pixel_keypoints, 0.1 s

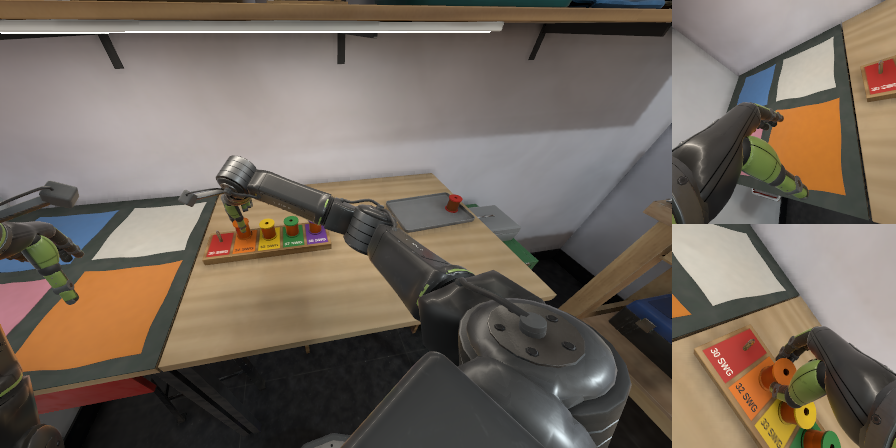R -274 0 669, 0 76 65, -58 -53 62, 30, tips 15 24 124, 24 67 125, 6 70 125, -10 43 56, -22 42 51. L -455 85 404, 0 76 64, 63 50 -59, 96, tips 15 12 123, 21 -106 124, 4 -106 125, -13 -107 122, -28 -104 102. Base. Head -39 40. Camera 1335, 0 -76 -65

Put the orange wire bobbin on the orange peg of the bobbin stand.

R392449507406507513403497499t500519495i499492498m500489496r500499500l501499501 L174491498235606499238543499
